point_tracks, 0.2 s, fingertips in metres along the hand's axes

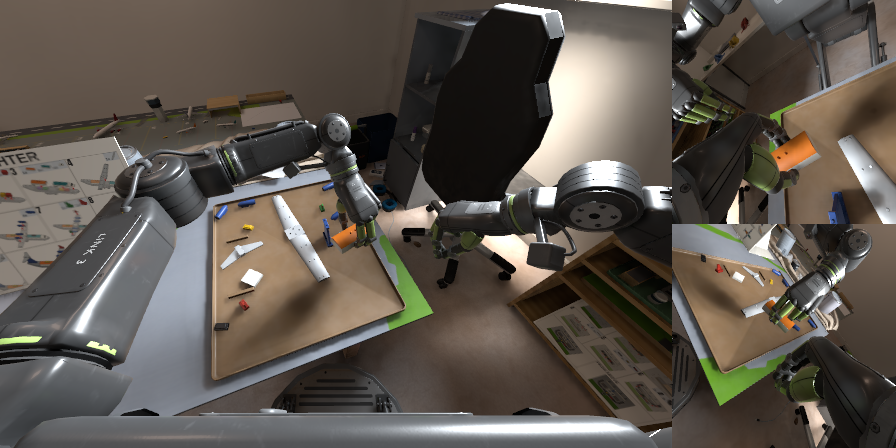R 212 55 445, 0 66 75, -77 -48 42, 0, tips 15 42 124, 24 50 125, 6 50 125, -10 41 60, -22 41 55. L 39 23 525, 0 65 76, -59 -61 53, 40, tips 15 -19 124, 23 -74 125, 7 -74 125, -10 -41 58, -21 -40 52. Base. Head 0 49. Camera 535, 0 -65 -76
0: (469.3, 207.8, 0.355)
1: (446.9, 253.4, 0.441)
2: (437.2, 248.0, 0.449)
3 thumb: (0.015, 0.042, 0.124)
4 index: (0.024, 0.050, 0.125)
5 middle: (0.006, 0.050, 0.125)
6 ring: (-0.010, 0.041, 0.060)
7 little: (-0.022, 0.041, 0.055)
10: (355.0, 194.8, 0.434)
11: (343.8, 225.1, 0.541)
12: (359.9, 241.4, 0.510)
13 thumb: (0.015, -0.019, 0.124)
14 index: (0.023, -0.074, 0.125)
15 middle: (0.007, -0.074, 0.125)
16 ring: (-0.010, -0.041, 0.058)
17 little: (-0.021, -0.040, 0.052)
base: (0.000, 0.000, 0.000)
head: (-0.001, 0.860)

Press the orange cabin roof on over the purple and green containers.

0: (469.3, 207.7, 0.355)
1: (446.9, 253.3, 0.441)
2: (437.1, 247.9, 0.449)
3 thumb: (0.016, 0.045, 0.123)
4 index: (0.023, 0.048, 0.124)
5 middle: (0.006, 0.049, 0.125)
7 little: (-0.021, 0.041, 0.055)
10: (355.4, 189.3, 0.425)
11: (345.7, 223.3, 0.527)
12: (358.2, 235.6, 0.504)
13 thumb: (0.016, -0.039, 0.120)
14 index: (0.022, -0.063, 0.123)
15 middle: (0.006, -0.064, 0.122)
16 ring: (-0.010, -0.041, 0.057)
